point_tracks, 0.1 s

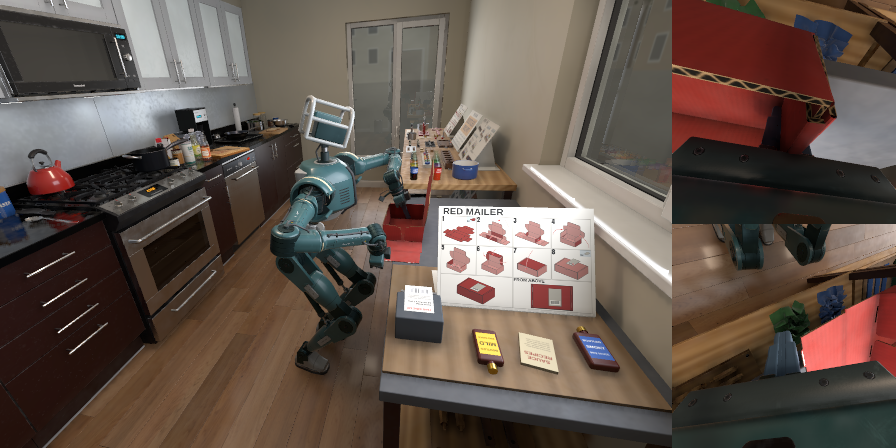R 169 157 1212, 19 58 79, 19 -81 55, 0. L 353 -43 1547, 45 85 28, 26 -42 87, 9. Base. Camera 648, -6 -91 -42
0: (376.4, 247.6, 1.117)
1: (378.8, 266.2, 1.207)
2: (379.4, 261.6, 1.218)
10: (397.6, 192.8, 1.514)
11: (407.4, 213.1, 1.559)
12: (407.0, 215.5, 1.534)
base: (0.000, 0.000, 0.000)

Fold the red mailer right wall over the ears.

0: (376.7, 244.1, 1.124)
1: (379.1, 263.1, 1.212)
2: (379.8, 257.6, 1.225)
10: (397.5, 192.8, 1.514)
11: (407.3, 213.2, 1.558)
12: (407.0, 215.4, 1.535)
